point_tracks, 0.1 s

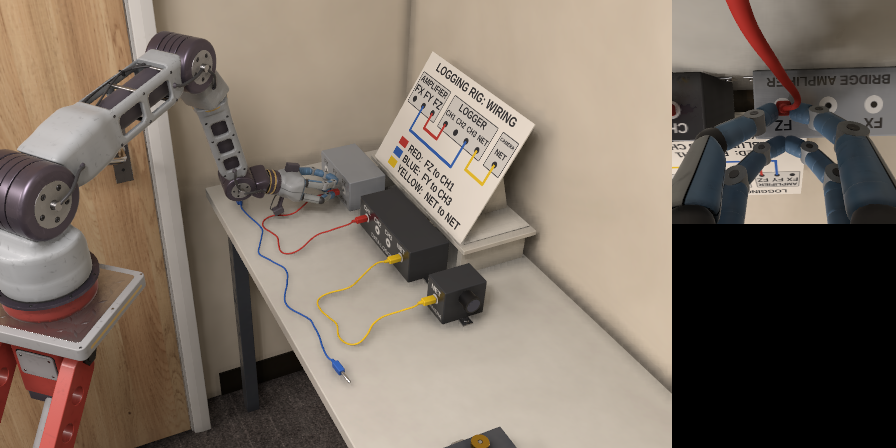R -14 -95 1938, 86 3 50, -41 -52 74, 7, tips 19 -11 145, 18 12 146, -18 6 145, -18 -4 146. Base. Camera 1098, 0 -82 -57
0: (286.1, 182.1, 1.878)
1: (331.5, 187.5, 1.928)
2: (327.1, 182.3, 1.948)
3: (0.019, -0.011, 0.145)
4: (0.018, 0.012, 0.146)
5: (-0.018, 0.006, 0.145)
6: (-0.018, -0.004, 0.146)
base: (0.000, 0.000, 0.000)

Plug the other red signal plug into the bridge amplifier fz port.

0: (290.5, 181.0, 1.883)
1: (335.4, 185.4, 1.934)
2: (332.2, 181.5, 1.949)
3: (0.018, 0.015, 0.130)
4: (0.018, -0.026, 0.123)
5: (-0.018, -0.029, 0.121)
6: (-0.018, 0.031, 0.120)
